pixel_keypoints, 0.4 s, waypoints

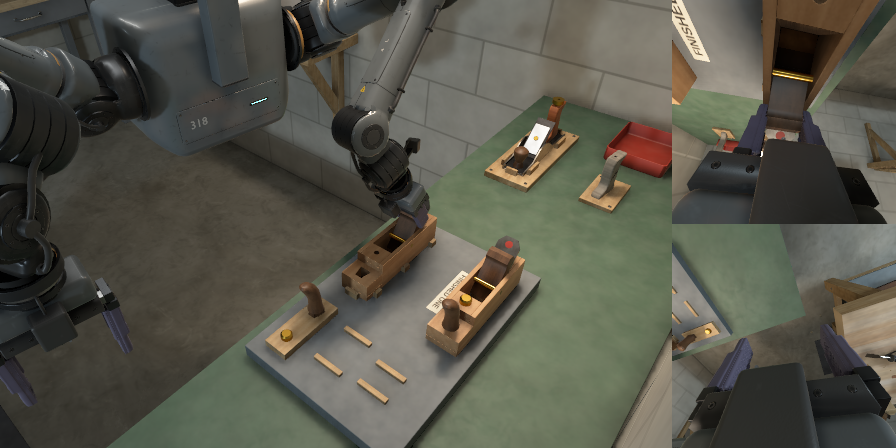R -286 153 580, 3 76 64, -78 42 -46, 94. L 155 -19 1085, 35 42 84, -75 -42 52, 43. Base. Camera 803, -3 -77 -64

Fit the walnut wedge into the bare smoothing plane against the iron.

R197594498 L559443499560473502589496498 B500500500
